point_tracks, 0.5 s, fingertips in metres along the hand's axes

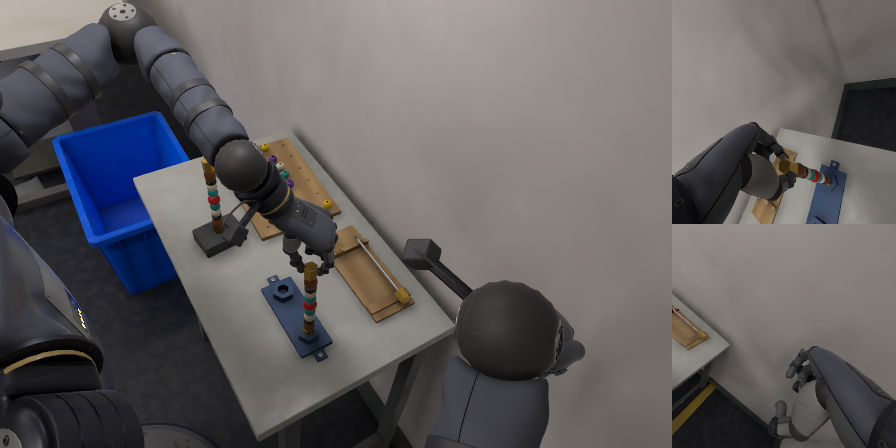R 185 154 565, -6 67 74, 78 -43 45, 21, tips 16 22 106, 17 73 107, 6 44 74, -10 40 66, -22 39 59. L -43 73 837, -5 65 76, -98 -16 7, 7, tips 15 -32 124, 15 -63 125, 6 -45 62, -10 -43 56, -22 -42 51. Base. Camera 895, 6 -67 -74
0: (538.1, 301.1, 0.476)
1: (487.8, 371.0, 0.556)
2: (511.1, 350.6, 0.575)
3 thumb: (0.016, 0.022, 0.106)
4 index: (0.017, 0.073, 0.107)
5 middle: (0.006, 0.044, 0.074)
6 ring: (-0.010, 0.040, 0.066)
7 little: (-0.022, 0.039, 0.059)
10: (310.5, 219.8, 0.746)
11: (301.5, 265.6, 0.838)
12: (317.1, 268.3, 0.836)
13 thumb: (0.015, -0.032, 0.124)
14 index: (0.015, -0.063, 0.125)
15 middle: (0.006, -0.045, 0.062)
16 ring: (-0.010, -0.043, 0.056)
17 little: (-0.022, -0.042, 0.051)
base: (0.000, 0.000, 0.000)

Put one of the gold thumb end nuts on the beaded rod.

0: (538.0, 301.9, 0.477)
1: (487.7, 371.5, 0.556)
2: (510.9, 351.3, 0.575)
3 thumb: (0.016, 0.023, 0.106)
5 middle: (0.006, 0.044, 0.073)
6 ring: (-0.010, 0.040, 0.065)
7 little: (-0.021, 0.039, 0.059)
10: (311.3, 219.4, 0.747)
11: (306.5, 262.8, 0.843)
12: (313.7, 270.8, 0.833)
13 thumb: (0.016, -0.044, 0.121)
14 index: (0.017, -0.052, 0.122)
17 little: (-0.022, -0.042, 0.050)
